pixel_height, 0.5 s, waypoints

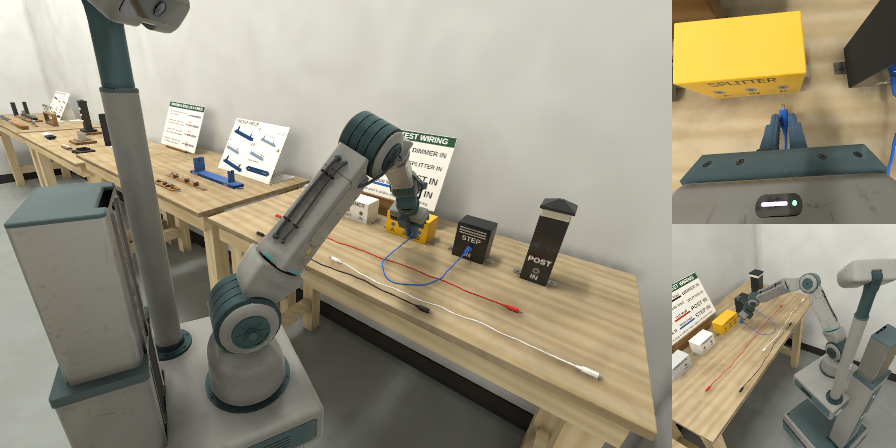R 276 464 985, 31 87 39, 79 -1 -61, 12. Base. Camera 519, 2 41 91, 100 -5 0

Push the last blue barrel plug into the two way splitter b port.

R413231054500501500488 B500500500
